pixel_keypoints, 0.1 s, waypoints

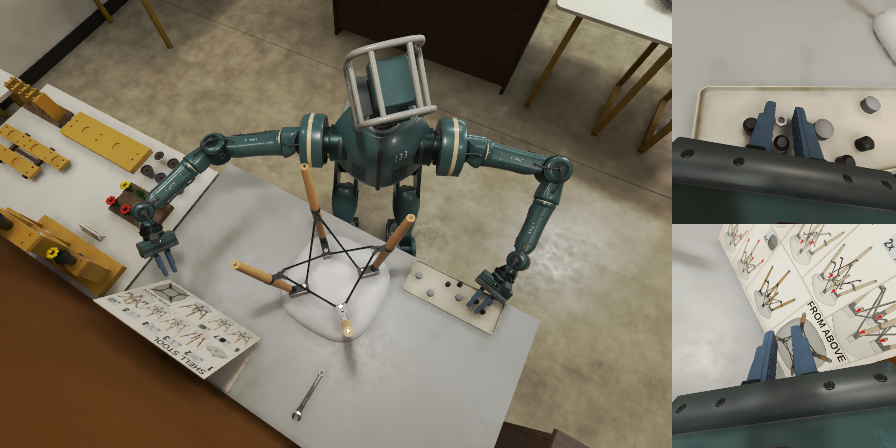R -543 152 1190, 26 92 30, -70 39 -60, 18. L 462 278 1222, -57 76 29, -70 -64 31, 21. Base. Camera 2003, -6 -40 -91

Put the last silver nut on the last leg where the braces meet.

R319518500341563502327573498 L660585505630616505640629505 B499500500
